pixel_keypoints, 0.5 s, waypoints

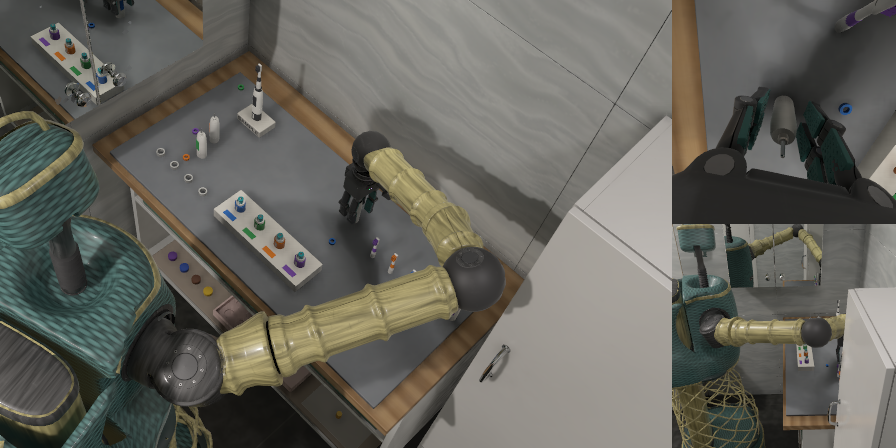R 51 -40 2007, -12 55 83, -75 49 -44, 46. Base. Camera 1688, 13 -55 -82

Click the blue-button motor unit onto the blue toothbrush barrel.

R527432499522471495517477504 B500500500
